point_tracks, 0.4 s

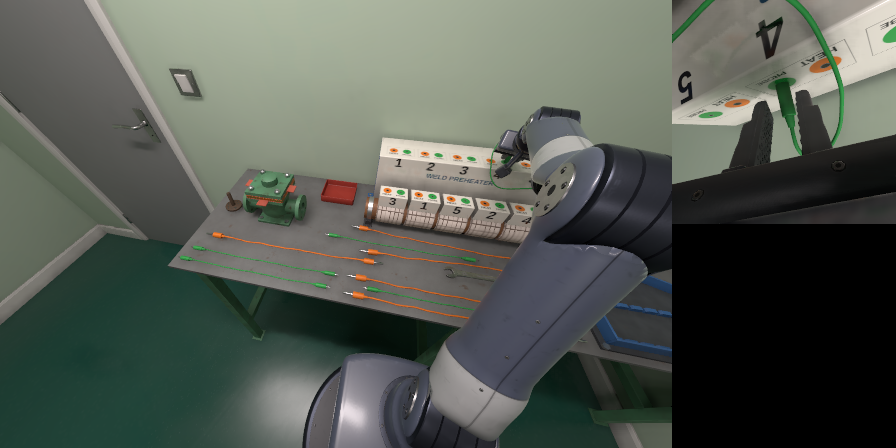R 509 -196 649, 39 -3 92, -85 -39 35, 23. Base. Head 12 48. Camera 1453, 0 -67 -74
0: (527.2, 142.8, 0.538)
1: (519.1, 157.5, 0.641)
2: (502.3, 153.3, 0.656)
base: (0.000, 0.000, 0.000)
head: (0.209, 0.838)

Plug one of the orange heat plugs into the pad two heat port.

0: (559.2, 138.4, 0.467)
1: (536.1, 160.9, 0.577)
2: (514.2, 157.0, 0.589)
base: (0.000, 0.000, 0.001)
